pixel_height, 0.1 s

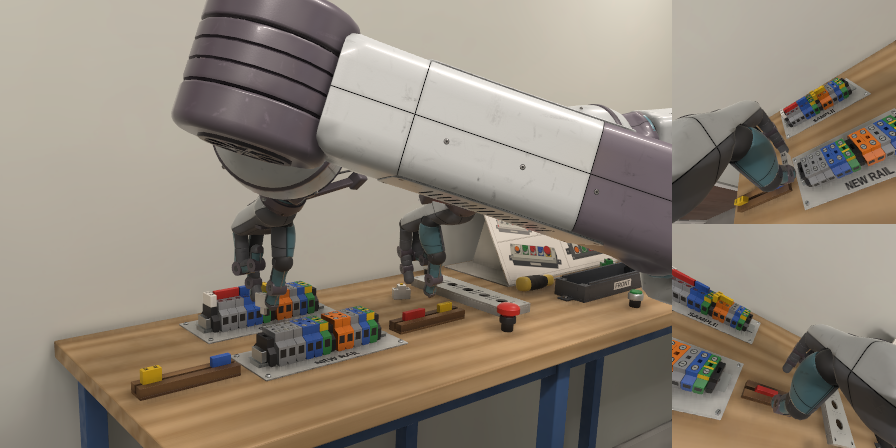R 153 364 1281, -4 100 7, -44 -8 90, 27, tips 21 25 153, 22 91 155, 9 54 93. L -106 336 1095, -3 100 1, 65 3 -76, 12, tips 22 -33 153, 25 -76 155, 9 -56 79. Camera 451, 0 20 98, 100 -2 0

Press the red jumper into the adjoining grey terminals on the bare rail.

R418279086500500500501t500500500i500500500m500500500 L262304094501504499488t502482495i502517494m500500500
